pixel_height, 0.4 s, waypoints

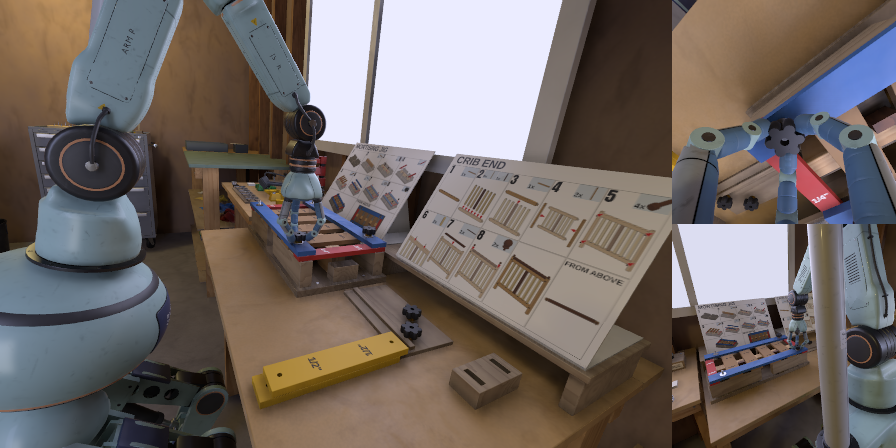R -68 231 678, 0 100 0, 65 0 76, 28, tips 0 -22 146, 22 7 146, -15 14 145. Base. Camera 340, 2 28 96, 100 -8 0

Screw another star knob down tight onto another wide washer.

R298233110500502500510t500495500i503502500m496502500 B500500500
